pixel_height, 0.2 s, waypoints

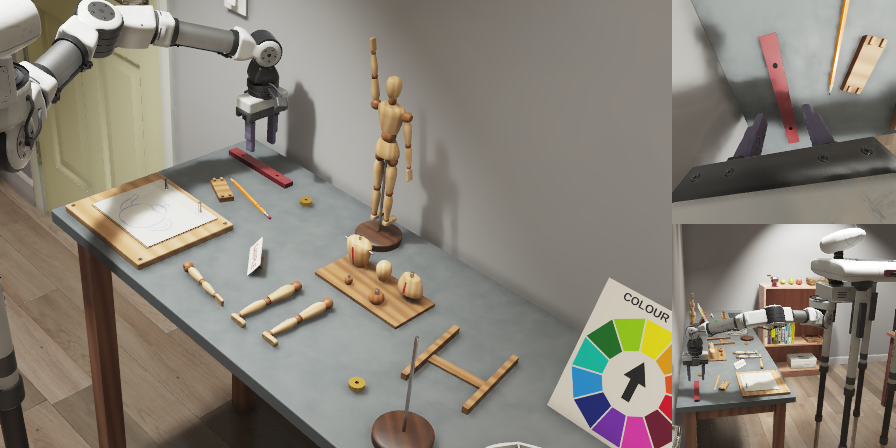R -108 983 1846, -1 100 1, -72 0 -70, 50. Base. Camera 1056, 3 54 84, 100 -6 0

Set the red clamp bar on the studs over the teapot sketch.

R259160022500499500491 B500500500
